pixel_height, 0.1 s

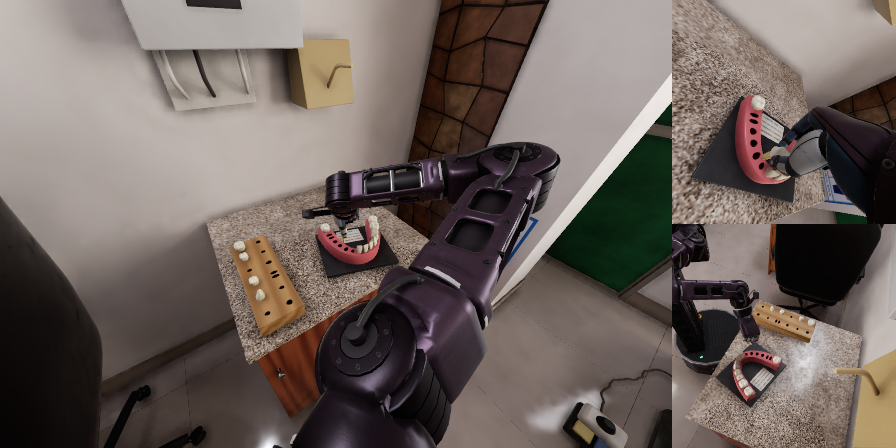R 22 403 465, 13 99 -2, 0 2 100, 3, tips 13 28 104, 13 51 105, 5 38 52, -9 36 47, -18 35 43. Base. Head -69 39. Camera 542, 0 63 78, 100 0 0

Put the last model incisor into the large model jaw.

R353231133500526499497t502513496i502488496m500500500r500500500l500500500 B500500500
